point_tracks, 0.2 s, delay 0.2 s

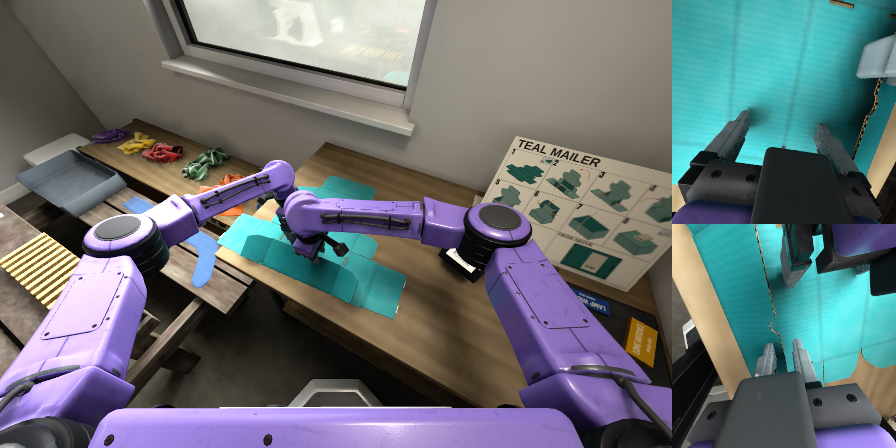R -53 83 678, 5 51 86, 41 -80 45, 26. L -102 20 774, 22 68 70, -42 72 -56, 93. Base. Head 0 52. Camera 638, 0 -62 -78
0: (309.7, 232.3, 0.575)
1: (312.1, 260.3, 0.667)
2: (319.4, 246.1, 0.688)
10: (289.4, 201.1, 0.690)
11: (293.5, 242.8, 0.742)
12: (311.0, 216.7, 0.806)
base: (0.000, 0.000, 0.000)
head: (-0.001, 0.908)

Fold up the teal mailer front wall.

0: (312.0, 234.3, 0.597)
1: (314.3, 261.2, 0.690)
2: (321.3, 247.7, 0.710)
10: (289.5, 203.3, 0.699)
11: (293.6, 244.6, 0.750)
12: (311.1, 218.5, 0.815)
